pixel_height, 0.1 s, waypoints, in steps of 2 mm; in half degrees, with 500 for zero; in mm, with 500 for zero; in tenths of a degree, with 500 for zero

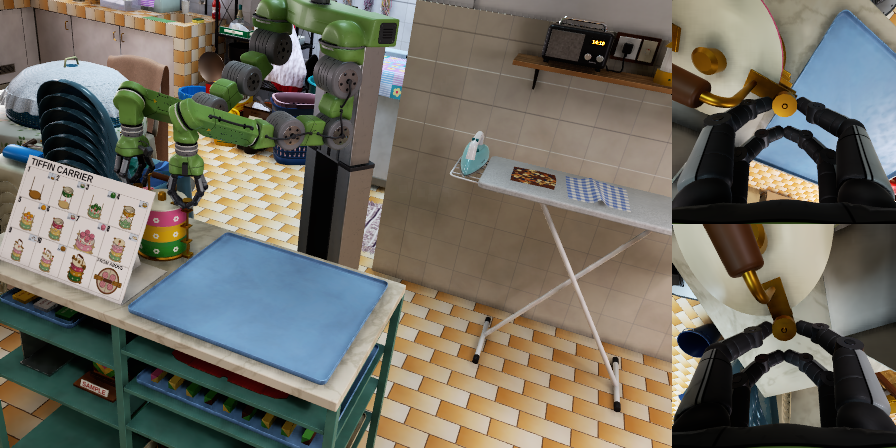R -511 753 1603, 0 100 0, -64 0 -77, 23, tips 18 -19 147, 18 20 147, -18 6 143, -18 -7 143. L -337 754 1507, 0 100 0, 99 0 12, 23, tips 19 20 146, 18 -19 146, -18 -6 143, -18 6 143. Base. Camera 1761, 5 46 89, 99 -11 0

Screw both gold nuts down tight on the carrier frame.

R132181504500473500502t500499500i500501500m500501500r500499500 L187201504500472500501t500501500i500500500m500500500r500502500 B500500500
